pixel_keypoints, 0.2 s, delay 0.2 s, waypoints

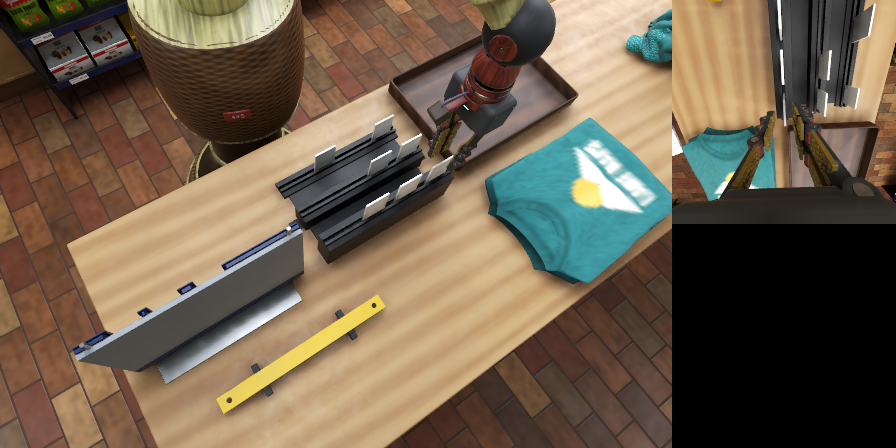R 202 -127 775, -6 39 92, -54 -79 29, 28. Camera 1627, 6 -39 -92

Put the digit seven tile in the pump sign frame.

R628349541613421536598392535
